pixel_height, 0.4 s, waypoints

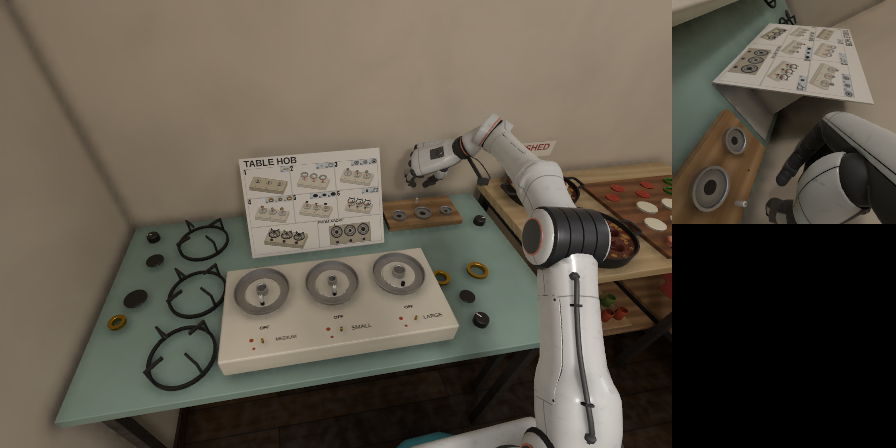R 281 636 911, 2 87 49, -100 1 3, 7, tips 21 46 177, 22 87 178, 9 62 106, -14 57 93, -30 56 84. Base. Camera 762, 0 67 74, 100 0 0

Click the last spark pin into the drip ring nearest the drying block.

R419189082505504500499t500501500i500500500m500500499r500500500l500500500 B500500500
